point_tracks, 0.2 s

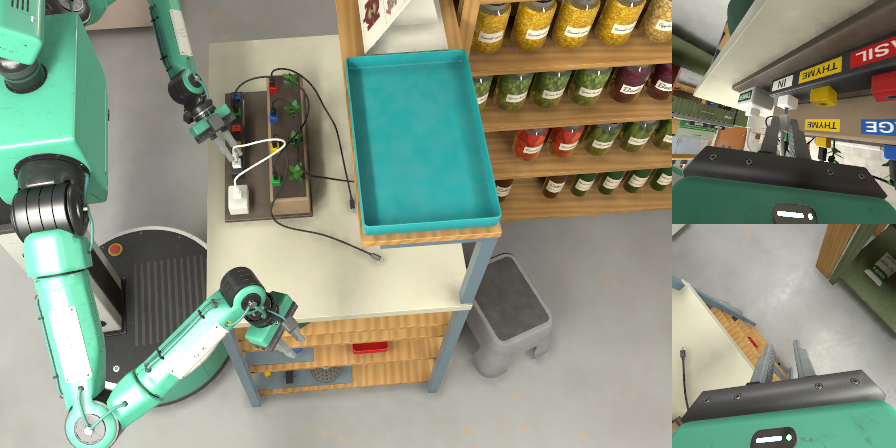R -88 253 1510, 43 61 67, -44 79 -43, 28. L -265 -181 1882, 56 80 23, 73 -60 33, 15. Base. Camera 1649, -1 -48 -88
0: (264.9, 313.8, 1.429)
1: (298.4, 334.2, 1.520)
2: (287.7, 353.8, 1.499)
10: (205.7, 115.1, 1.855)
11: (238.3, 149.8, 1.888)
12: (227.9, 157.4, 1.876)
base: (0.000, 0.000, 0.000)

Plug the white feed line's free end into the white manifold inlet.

0: (265.6, 314.1, 1.430)
1: (299.0, 334.4, 1.520)
2: (288.3, 354.0, 1.500)
10: (206.7, 116.9, 1.859)
11: (236.9, 153.1, 1.892)
12: (231.0, 157.5, 1.885)
base: (0.000, 0.000, -0.001)
